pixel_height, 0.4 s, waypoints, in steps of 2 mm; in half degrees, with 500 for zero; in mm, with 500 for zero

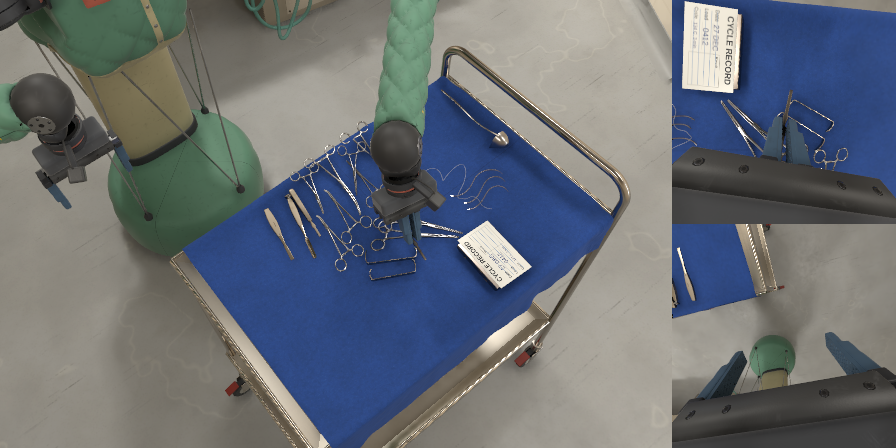R -471 932 637, 0 100 0, -79 0 -62, 110. L 84 1096 606, 15 94 -30, -89 0 -45, 7. Camera 2029, -5 86 50, 100 5 0

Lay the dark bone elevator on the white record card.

R095182548 L475242467499488499493
